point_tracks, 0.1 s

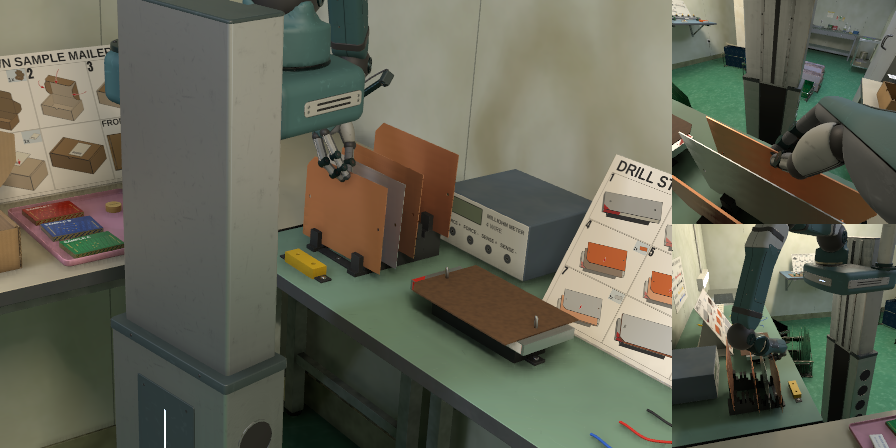R 19 -94 2027, 31 95 -9, -74 18 -65, 0, tips 14 43 123, 21 54 126, 5 53 125. Base. Camera 849, 5 -92 -38
0: (324.9, 109.1, 2.038)
1: (349.5, 170.3, 2.033)
2: (341.5, 172.0, 2.020)
3: (0.014, 0.043, 0.123)
4: (0.021, 0.054, 0.126)
5: (0.005, 0.053, 0.125)
base: (0.000, 0.000, 0.000)

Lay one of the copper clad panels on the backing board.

0: (329.2, 84.6, 2.020)
1: (353.5, 146.5, 2.016)
2: (345.3, 148.0, 2.003)
3: (0.018, 0.069, 0.110)
4: (0.019, 0.031, 0.115)
5: (0.005, 0.043, 0.120)
